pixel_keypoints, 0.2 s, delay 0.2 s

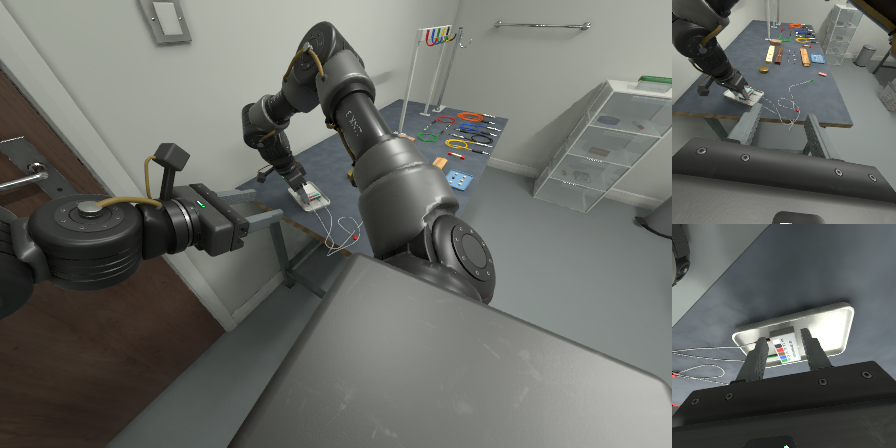R -117 -100 784, 27 58 77, -52 -59 62, 46. L -130 -32 393, 53 -24 81, 77 53 -34, 60. Camera 498, 0 -72 -69

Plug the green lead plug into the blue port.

R447385426470440423458421447 L353495498
